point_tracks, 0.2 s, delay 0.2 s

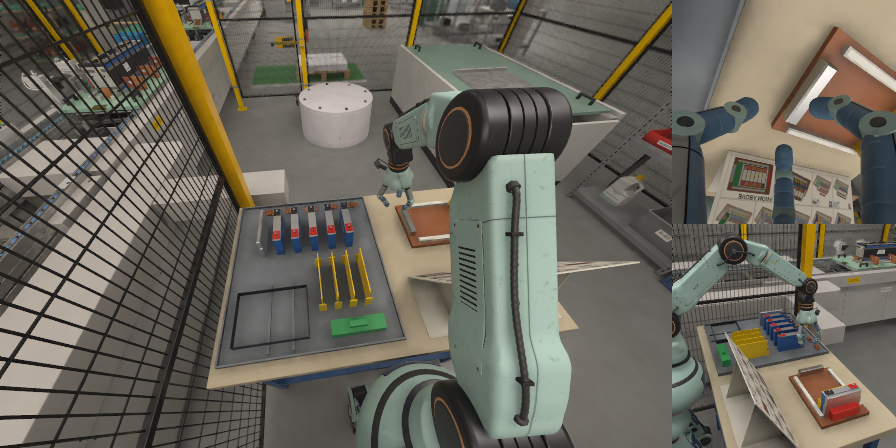R 212 -80 783, 18 61 77, 98 -21 -5, 51, tips 0 -34 146, 29 17 146, -30 17 147. Base. Camera 705, 0 -64 -77
0: (397.1, 173.3, 0.690)
1: (385.7, 202.4, 0.784)
2: (405.9, 197.9, 0.781)
3: (0.000, -0.034, 0.146)
4: (0.029, 0.017, 0.146)
5: (-0.030, 0.017, 0.147)
base: (0.000, 0.000, 0.000)

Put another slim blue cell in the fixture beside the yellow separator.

0: (361.5, 179.3, 0.689)
1: (349.9, 207.4, 0.781)
2: (369.9, 204.8, 0.784)
